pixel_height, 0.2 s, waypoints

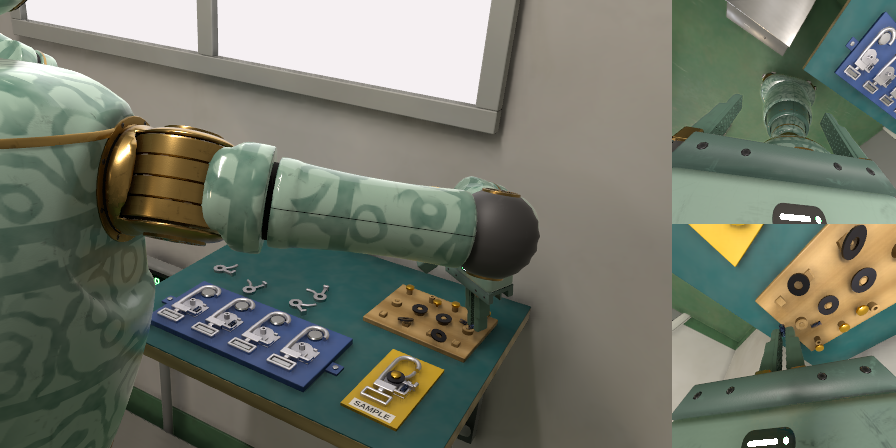R 262 576 893, 15 99 7, -44 0 90, 7. L -416 430 900, 0 100 0, 98 0 -20, 110. Camera 629, 2 42 91, 100 -6 0

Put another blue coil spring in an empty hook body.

R452313064500491500499 L042213199
